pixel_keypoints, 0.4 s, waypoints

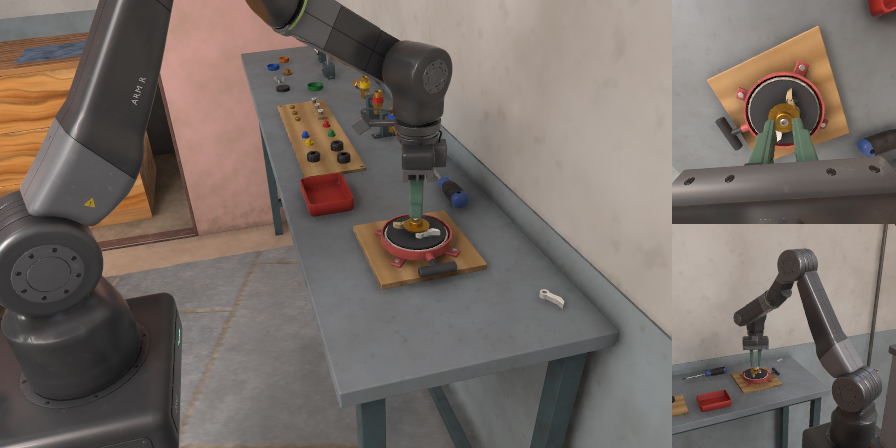R 132 -30 883, 6 84 54, 10 -54 84, 20. Base. Camera 542, -6 -84 -53

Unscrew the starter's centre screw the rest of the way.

R581385508579492510579475505 B500500500
